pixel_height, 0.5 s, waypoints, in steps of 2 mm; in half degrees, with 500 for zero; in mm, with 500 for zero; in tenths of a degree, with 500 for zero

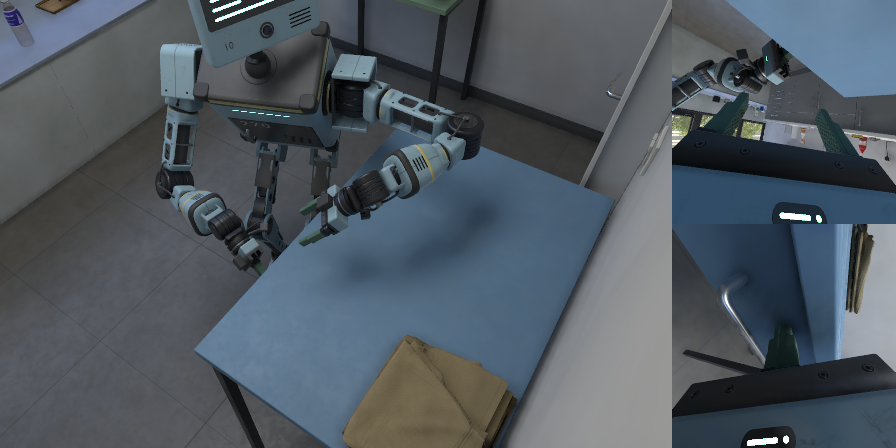R -214 1222 796, 62 43 -65, 32 -90 -29, 0. L -106 1026 835, -79 61 -2, 2 -1 -100, 90. Base. Camera 1962, -2 77 63, 100 3 0

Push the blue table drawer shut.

R273283371500499499501 L304225468500500500500 B500499500
